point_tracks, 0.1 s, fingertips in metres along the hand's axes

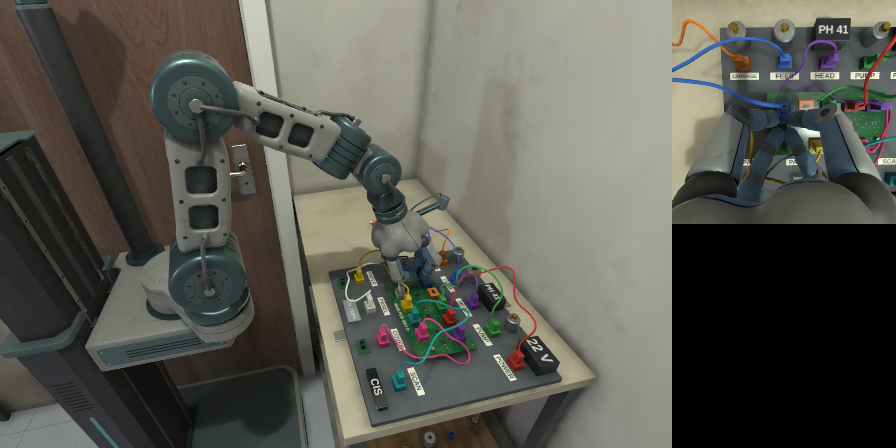R 163 98 724, 38 73 57, -50 68 -54, 13, tips 0 -20 157, 21 0 157, 0 12 154, -11 0 155. Base. Camera 562, -5 -83 -56
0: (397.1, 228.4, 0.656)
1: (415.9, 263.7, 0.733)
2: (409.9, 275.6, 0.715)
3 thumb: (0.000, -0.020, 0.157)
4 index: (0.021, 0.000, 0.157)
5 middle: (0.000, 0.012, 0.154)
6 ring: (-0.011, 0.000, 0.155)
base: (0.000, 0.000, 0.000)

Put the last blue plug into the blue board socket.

0: (403.5, 228.7, 0.659)
1: (420.0, 266.2, 0.733)
2: (416.5, 273.4, 0.722)
3 thumb: (0.000, -0.015, 0.155)
4 index: (0.012, 0.000, 0.154)
5 middle: (0.000, 0.010, 0.153)
6 ring: (-0.009, 0.000, 0.154)
